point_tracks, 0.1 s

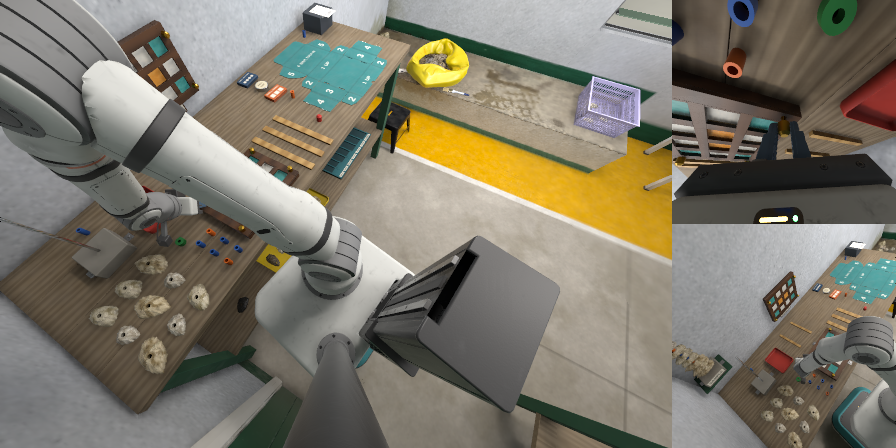R -433 -63 702, -1 -15 99, -100 1 -1, 17. Base. Camera 1486, 0 -41 -91
0: (169.3, 205.7, 0.583)
1: (202.9, 202.9, 0.702)
2: (190.9, 203.0, 0.702)
base: (0.000, 0.000, 0.000)

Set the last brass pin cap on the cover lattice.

0: (170.8, 206.2, 0.587)
1: (201.2, 203.3, 0.706)
2: (194.8, 203.4, 0.706)
